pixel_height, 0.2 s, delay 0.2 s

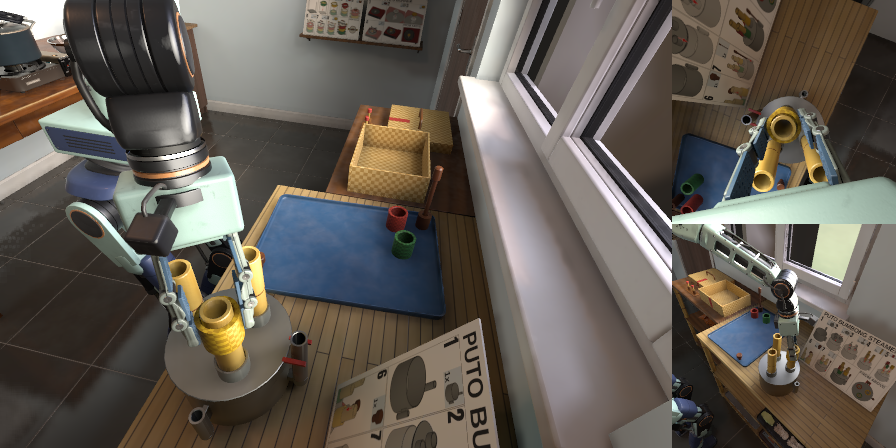R -120 345 220, 8 98 -18, -91 0 -41, 49. Base. Camera 586, 4 66 75, 100 -6 0

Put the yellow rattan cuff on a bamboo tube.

R224339191499500499490
